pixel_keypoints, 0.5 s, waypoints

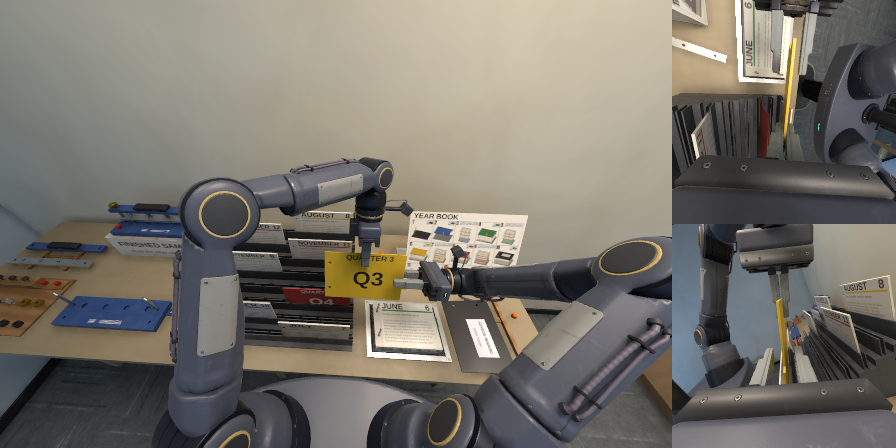R 161 145 598, -100 -4 3, 5 -41 91, 28. L 76 95 581, -2 91 42, -6 42 -91, 2. Base. Camera 1595, 0 -71 -70

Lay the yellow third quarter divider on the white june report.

R603584498559583521557576479 L532490500528556506528551494 B500500500
